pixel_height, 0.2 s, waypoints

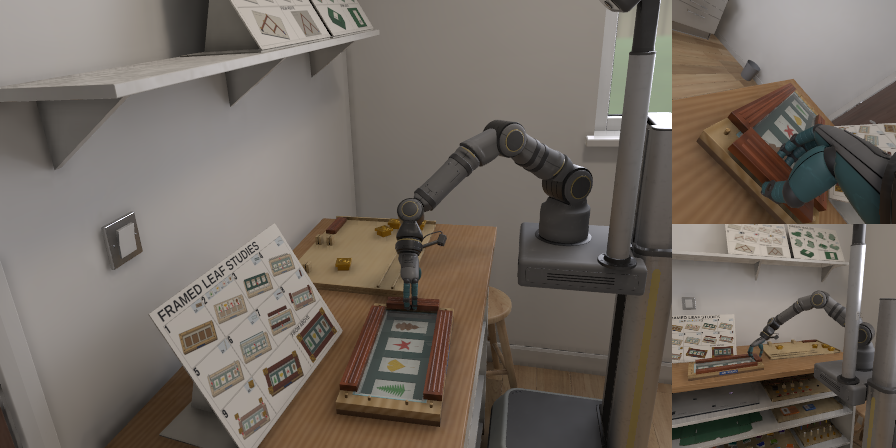R 135 653 1146, 0 100 -6, -25 -6 -97, 28, tips 14 18 104, 19 58 105, 4 59 105. Base. Camera 702, -3 36 93, 100 7 0

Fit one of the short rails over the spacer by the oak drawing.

R412300051500500499486t503527491i498483494m500490497 B500500500
